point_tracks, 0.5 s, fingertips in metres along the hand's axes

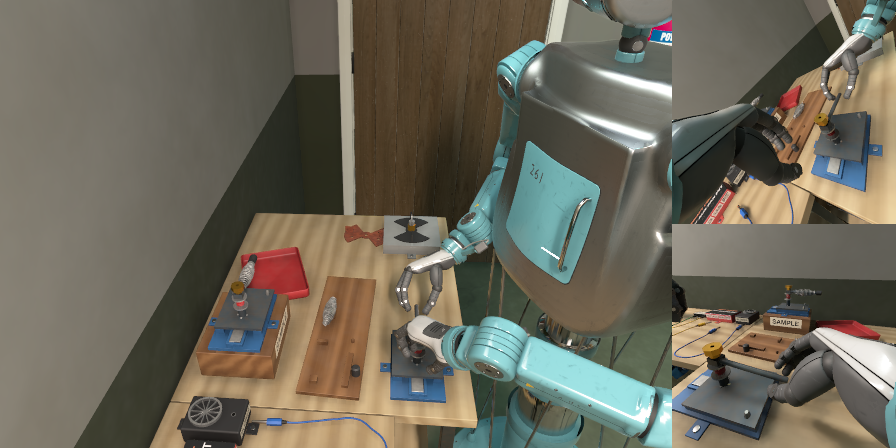R 178 182 1108, -18 97 -14, -98 -17 11, 24, tips 15 28 124, 24 66 125, 6 66 125. L 150 238 897, -7 68 73, 66 58 -48, 33, tips 15 -23 124, 24 -71 126, 6 -70 125. Base. Camera 825, -3 -85 -53
0: (424.8, 252.2, 1.125)
1: (426.2, 307.8, 1.105)
2: (406.3, 304.1, 1.110)
3 thumb: (0.015, 0.028, 0.124)
4 index: (0.024, 0.066, 0.125)
5 middle: (0.006, 0.066, 0.125)
10: (434.3, 320.5, 0.810)
11: (430.8, 367.9, 0.885)
12: (408.7, 347.0, 0.910)
13 thumb: (0.015, -0.023, 0.124)
14 index: (0.024, -0.071, 0.126)
15 middle: (0.006, -0.070, 0.125)
base: (0.000, 0.000, 0.000)

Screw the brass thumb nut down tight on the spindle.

0: (424.8, 252.1, 1.125)
1: (426.2, 307.7, 1.105)
2: (406.3, 304.0, 1.110)
5 middle: (0.006, 0.067, 0.125)
10: (431.0, 291.9, 0.856)
11: (433.5, 342.3, 0.924)
12: (406.3, 331.0, 0.940)
13 thumb: (0.015, -0.022, 0.124)
14 index: (0.024, -0.070, 0.126)
15 middle: (0.006, -0.071, 0.125)
